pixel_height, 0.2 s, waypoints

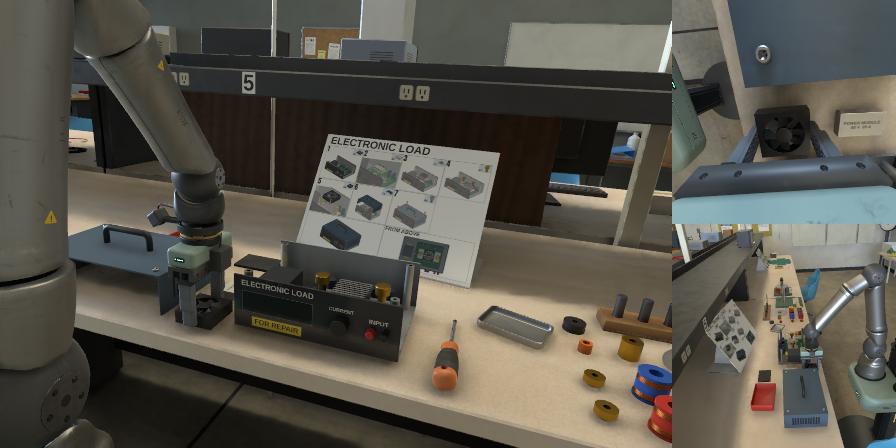R -200 368 660, 1 100 0, 31 0 95, 67. Base. Camera 388, 2 30 95, 100 -6 0

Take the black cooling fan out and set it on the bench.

R203309017501500501513 B501500500
